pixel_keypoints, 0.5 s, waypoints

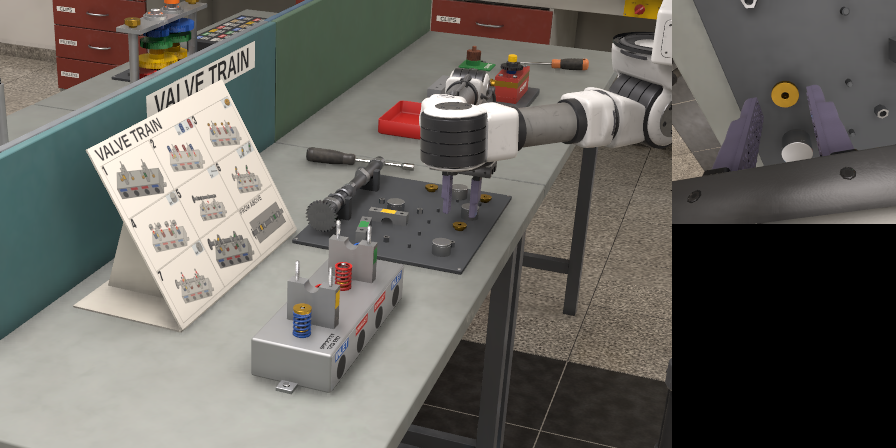R 224 -29 2022, -2 92 40, -93 -16 33, 38. Base. Camera 1671, 3 -92 -39

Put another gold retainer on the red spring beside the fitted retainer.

R628384503638481503608474503 B500500500
